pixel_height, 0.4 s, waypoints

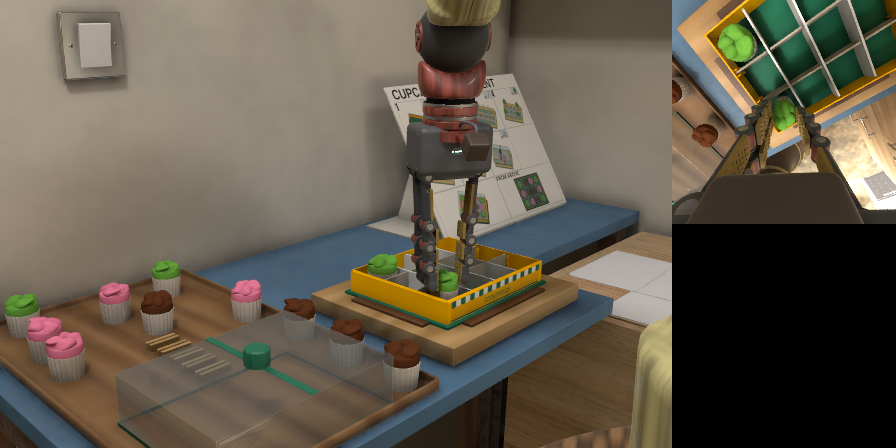R 133 303 854, 0 100 0, 97 0 26, 32. Camera 393, 0 28 96, 100 0 0

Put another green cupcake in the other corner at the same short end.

R444271084500500500497
